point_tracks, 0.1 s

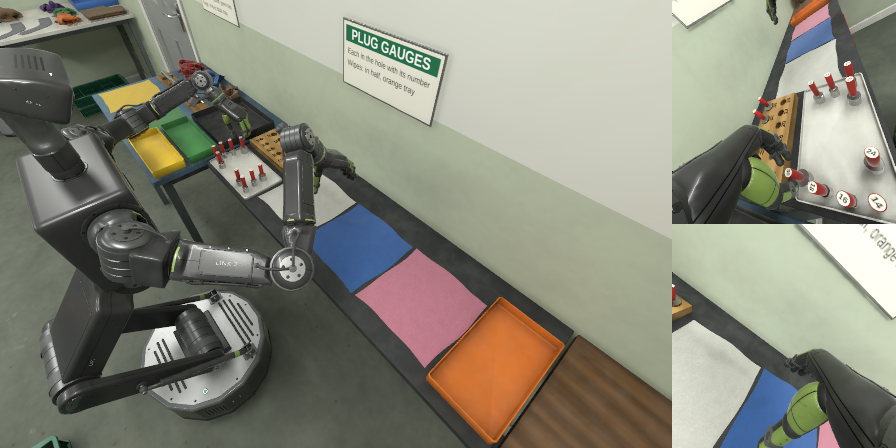R -15 -124 926, 1 66 75, 77 -49 41, 96, tips 15 -12 123, 21 106 124, 4 106 125, -13 107 122, -28 104 102. L -381 -350 1249, 1 66 75, -95 -22 21, 27, tips 15 -26 125, 24 -68 125, 6 -68 125, -10 -40 66, -22 -39 59. Base. Camera 794, -1 -66 -75
0: (328.8, 145.9, 0.835)
1: (314.2, 189.3, 0.902)
2: (345.0, 172.1, 0.950)
3: (0.015, -0.012, 0.123)
4: (0.021, 0.106, 0.124)
5: (0.004, 0.106, 0.125)
6: (-0.013, 0.107, 0.122)
7: (-0.028, 0.104, 0.102)
10: (230.4, 105.6, 1.159)
11: (233.1, 133.2, 1.254)
12: (243.6, 135.1, 1.244)
13: (0.015, -0.026, 0.125)
14: (0.024, -0.068, 0.125)
15: (0.006, -0.068, 0.125)
16: (-0.010, -0.040, 0.066)
17: (-0.022, -0.039, 0.059)
base: (0.000, 0.000, 0.000)

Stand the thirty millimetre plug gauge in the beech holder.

0: (328.7, 145.9, 0.835)
1: (314.1, 189.3, 0.901)
2: (344.9, 172.1, 0.949)
10: (231.0, 108.0, 1.167)
11: (233.7, 135.2, 1.262)
12: (244.1, 137.1, 1.252)
13: (0.016, -0.026, 0.125)
15: (0.006, -0.067, 0.125)
17: (-0.021, -0.039, 0.059)
